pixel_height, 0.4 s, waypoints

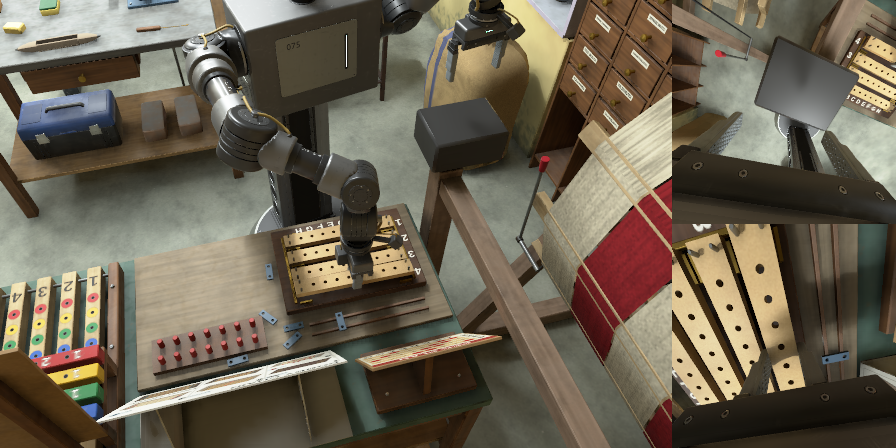R 23 1058 699, -3 100 -1, 23 0 -97, 36. L 295 734 1037, 0 100 0, -92 0 -40, 110. Base. Camera 1129, -1 78 63, 100 2 0

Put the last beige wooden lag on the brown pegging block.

R354277061500500500491 L472068394500500500500 B500500500
